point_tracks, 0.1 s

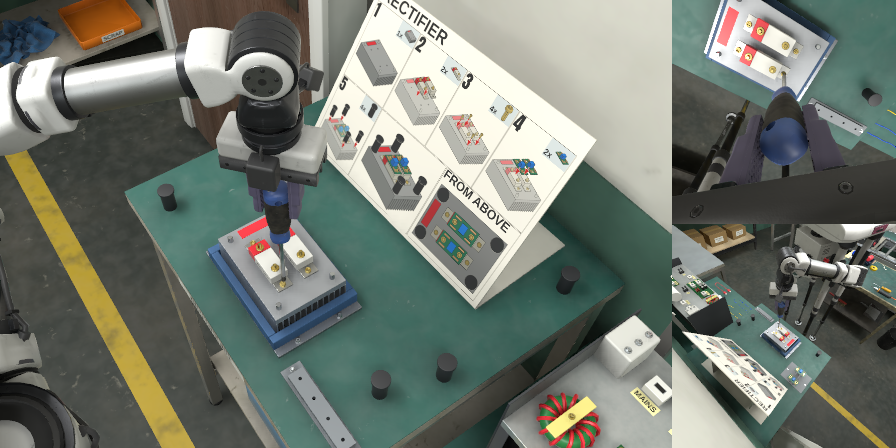R -70 -25 848, -1 60 80, 97 20 -14, 33. Base. Camera 906, 0 -60 -80
0: (270.5, 132.3, 0.751)
1: (255.5, 198.1, 0.851)
2: (297.9, 206.8, 0.844)
base: (0.000, 0.000, 0.000)

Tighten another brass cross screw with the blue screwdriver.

0: (268.8, 132.5, 0.751)
1: (257.1, 206.7, 0.844)
2: (292.7, 198.3, 0.852)
